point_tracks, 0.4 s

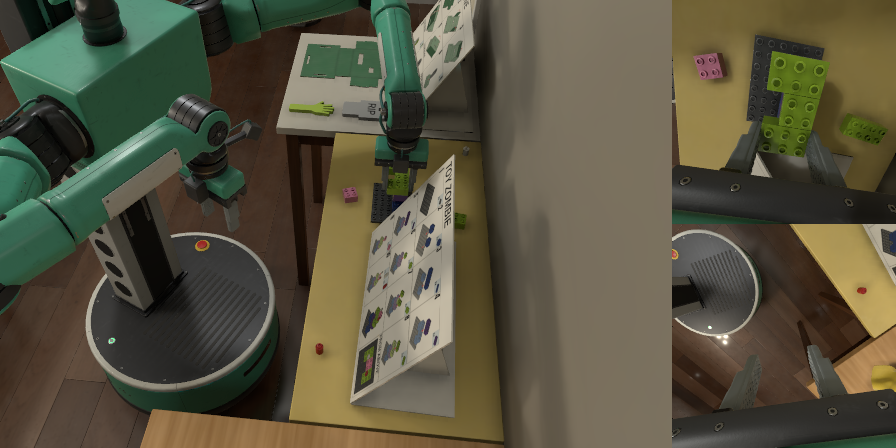R -203 -14 1052, 1 65 76, 80 45 -40, 51. L 140 -89 1352, 0 66 75, 99 7 -7, 47. Camera 1061, 0 -66 -75
0: (207.9, 165.2, 0.961)
1: (205.2, 206.0, 1.066)
2: (234.1, 224.0, 1.038)
10: (401.3, 143.1, 1.262)
11: (411.9, 184.4, 1.350)
12: (382.3, 182.3, 1.355)

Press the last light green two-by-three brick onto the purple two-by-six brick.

0: (207.6, 165.2, 0.961)
1: (205.0, 206.0, 1.066)
2: (233.9, 224.0, 1.038)
10: (401.1, 142.7, 1.261)
11: (415.1, 184.2, 1.349)
12: (378.8, 181.7, 1.354)
